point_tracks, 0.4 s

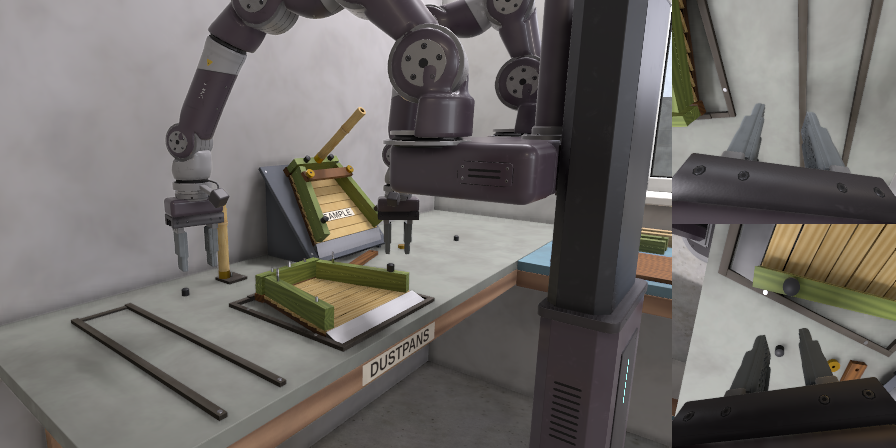R 147 58 1134, 1 98 19, -100 -1 6, 35. L -261 70 889, 0 98 21, -82 12 -56, 44. Base. Camera 388, 0 -98 -20
0: (397.2, 197.6, 1.111)
1: (407.8, 247.2, 1.132)
2: (384.8, 247.0, 1.136)
10: (192.5, 197.4, 0.864)
11: (179.7, 263.2, 0.871)
12: (213.1, 257.5, 0.907)
base: (0.000, 0.000, 0.000)

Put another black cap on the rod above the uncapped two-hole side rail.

0: (403.2, 203.7, 1.169)
1: (413.1, 250.3, 1.194)
2: (391.5, 250.9, 1.191)
10: (192.5, 197.4, 0.865)
11: (179.6, 263.2, 0.872)
12: (213.0, 257.6, 0.908)
